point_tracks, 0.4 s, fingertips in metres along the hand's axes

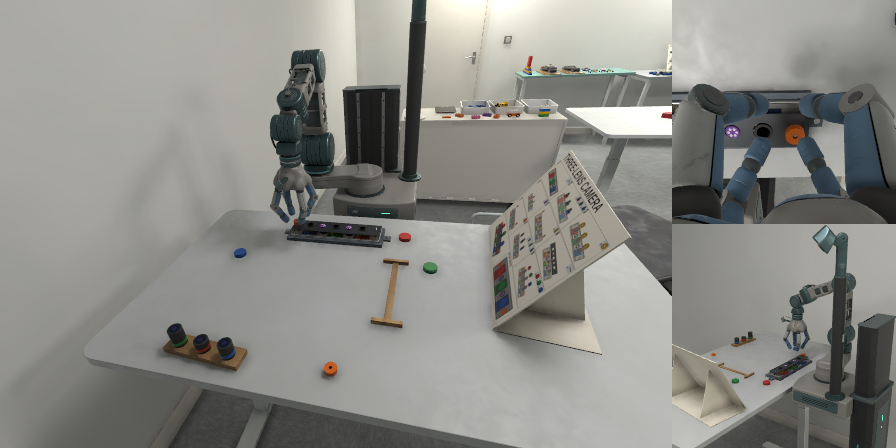R -122 -29 987, 4 87 48, -51 -40 76, 48, tips 0 -33 157, 33 0 157, 0 33 158, -33 0 157. Base. Camera 568, -7 -85 -52
0: (291.2, 176.7, 0.929)
1: (300.0, 217.8, 0.962)
2: (290.8, 209.6, 1.013)
3 thumb: (0.000, -0.033, 0.157)
4 index: (0.033, 0.000, 0.157)
5 middle: (0.000, 0.033, 0.158)
6 ring: (-0.033, 0.000, 0.157)
base: (0.000, 0.000, 0.000)

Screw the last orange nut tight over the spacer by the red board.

0: (298.1, 187.9, 0.855)
1: (304.5, 233.8, 0.873)
2: (293.8, 225.3, 0.927)
3 thumb: (0.000, -0.034, 0.157)
4 index: (0.033, 0.000, 0.156)
5 middle: (0.000, 0.034, 0.158)
